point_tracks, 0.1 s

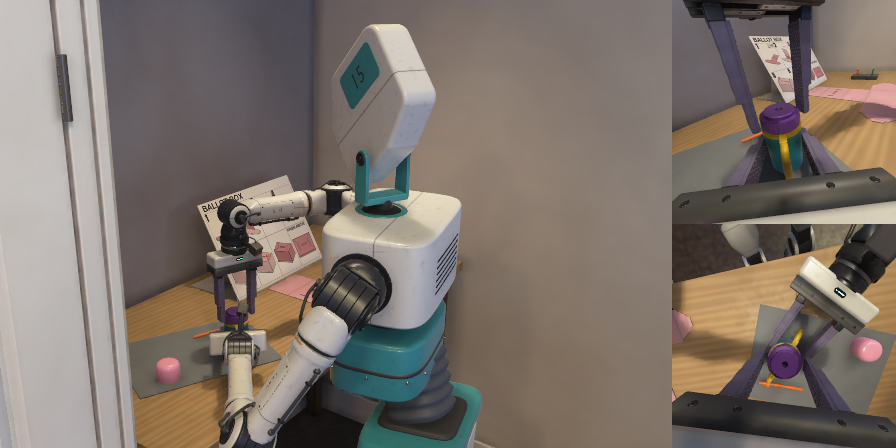R -248 219 1784, -2 94 33, -81 18 -56, 71. L -250 269 1801, -16 -3 99, 99 -4 16, 58. Base. Camera 913, 2 -94 -33
0: (234.1, 266.8, 1.744)
1: (251.3, 306.9, 1.809)
2: (218.8, 315.9, 1.758)
10: (236.6, 339.2, 1.683)
11: (251.0, 329.2, 1.808)
12: (219.8, 331.1, 1.795)
base: (0.000, 0.000, 0.000)

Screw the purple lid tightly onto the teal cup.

0: (234.2, 266.7, 1.743)
1: (244.2, 308.7, 1.798)
2: (226.3, 314.0, 1.769)
10: (236.7, 339.3, 1.683)
11: (249.1, 329.3, 1.807)
12: (221.7, 331.0, 1.796)
